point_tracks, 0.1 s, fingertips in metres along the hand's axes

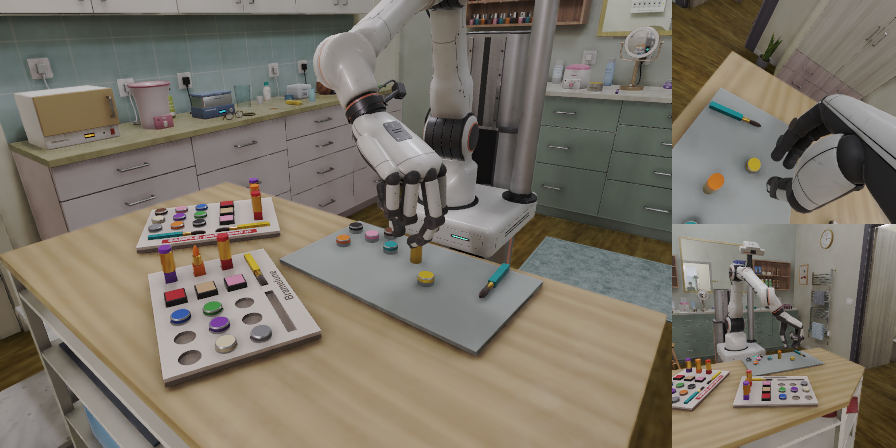R 120 10 734, 3 91 41, 62 31 -72, 21, tips 21 45 177, 33 88 178, 9 88 178, -14 57 94, -31 56 85. Base. Camera 421, -3 -91 -40
0: (410.8, 158.7, 0.684)
1: (398.8, 225.2, 0.749)
2: (417.3, 233.1, 0.719)
3 thumb: (0.021, 0.045, 0.177)
4 index: (0.033, 0.088, 0.178)
5 middle: (0.009, 0.088, 0.178)
6 ring: (-0.014, 0.057, 0.094)
7 little: (-0.031, 0.056, 0.085)
base: (0.000, 0.000, 0.000)

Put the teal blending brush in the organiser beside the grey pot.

0: (441.8, 160.6, 0.682)
1: (427.0, 227.6, 0.746)
2: (447.8, 234.9, 0.718)
7 little: (-0.030, 0.056, 0.085)
